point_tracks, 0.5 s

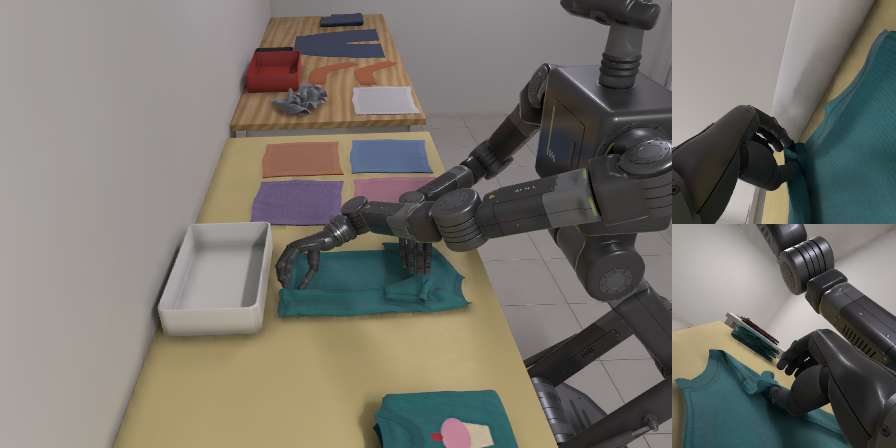R 200 109 1272, -3 94 -33, -7 -33 -94, 25, tips 15 27 124, 21 67 125, 4 67 126, -12 67 122, -28 69 109. L -96 137 1260, -25 95 -17, 94 29 20, 22, tips 15 -29 124, 21 -65 125, 4 -66 125, -13 -66 122, -27 -68 109. Base. Camera 823, -3 -85 -53
0: (421.4, 221.4, 1.311)
1: (421.5, 273.2, 1.293)
2: (423.2, 268.3, 1.251)
3: (0.015, 0.027, 0.124)
4: (0.021, 0.067, 0.125)
5: (0.004, 0.067, 0.126)
6: (-0.012, 0.067, 0.122)
7: (-0.028, 0.069, 0.109)
10: (306.5, 232.8, 1.281)
11: (301.4, 285.8, 1.265)
12: (283.8, 280.9, 1.256)
13: (0.015, -0.029, 0.124)
14: (0.021, -0.065, 0.125)
15: (0.004, -0.066, 0.125)
16: (-0.013, -0.066, 0.122)
17: (-0.027, -0.068, 0.109)
base: (0.000, 0.000, 0.000)

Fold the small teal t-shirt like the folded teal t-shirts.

0: (418.6, 204.9, 1.337)
1: (416.9, 255.7, 1.333)
2: (417.3, 252.6, 1.290)
6: (-0.013, 0.067, 0.122)
10: (312.3, 220.4, 1.253)
11: (308.0, 273.9, 1.260)
12: (289.5, 269.4, 1.255)
13: (0.015, -0.027, 0.125)
14: (0.021, -0.066, 0.125)
17: (-0.027, -0.069, 0.109)
